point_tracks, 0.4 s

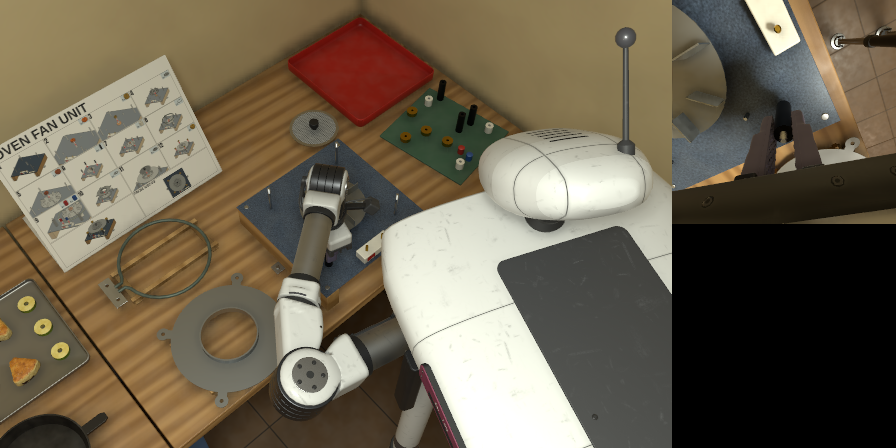R -15 55 1408, 0 56 83, 44 74 -50, 17. Base. Camera 1311, 0 -56 -83
0: (327.0, 216.5, 1.309)
1: (323.5, 243.6, 1.418)
2: (331.5, 257.5, 1.399)
base: (0.000, 0.000, 0.000)

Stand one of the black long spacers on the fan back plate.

0: (327.4, 218.3, 1.314)
1: (325.6, 248.2, 1.418)
2: (329.9, 255.8, 1.408)
